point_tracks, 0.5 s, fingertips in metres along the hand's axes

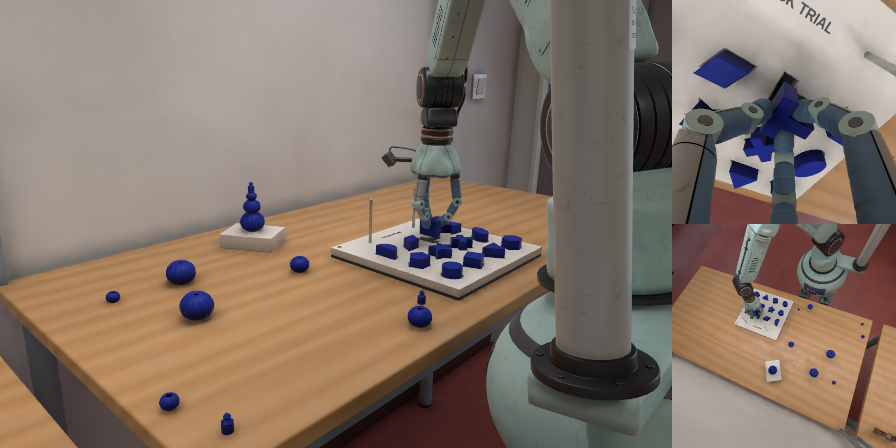R 189 -10 1087, -1 96 28, 70 -20 68, 16, tips 0 -18 147, 13 8 147, -13 8 146. Base. Camera 365, 0 -96 -29
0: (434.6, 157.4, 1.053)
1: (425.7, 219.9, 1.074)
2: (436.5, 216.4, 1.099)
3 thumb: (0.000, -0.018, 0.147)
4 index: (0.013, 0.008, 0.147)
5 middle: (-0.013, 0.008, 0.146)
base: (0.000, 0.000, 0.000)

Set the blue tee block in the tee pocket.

0: (433.4, 163.2, 1.058)
1: (426.3, 224.4, 1.085)
2: (432.5, 222.3, 1.099)
3 thumb: (0.000, -0.008, 0.142)
4 index: (0.003, -0.001, 0.141)
5 middle: (-0.005, 0.001, 0.141)
